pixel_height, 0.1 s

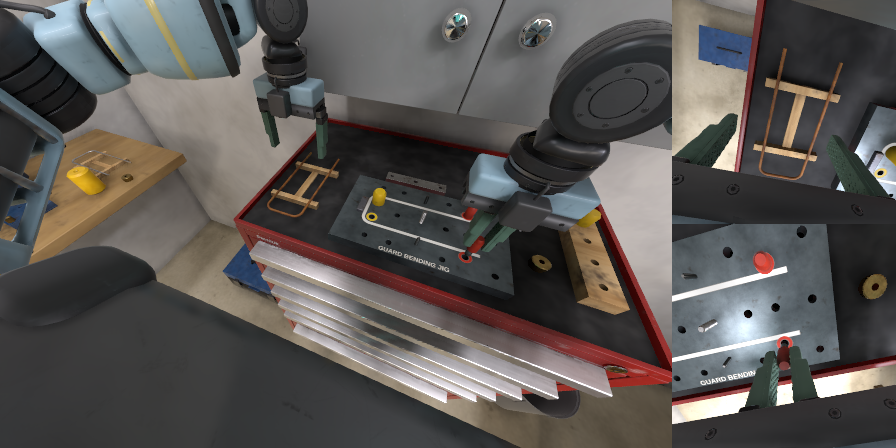R 214 274 194, -1 100 0, 92 0 -38, 15. L -79 255 419, 0 100 0, 92 0 -38, 100. Base. Camera 343, 0 77 63, 100 0 0

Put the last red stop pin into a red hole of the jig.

R476242062500500500486 L297145087
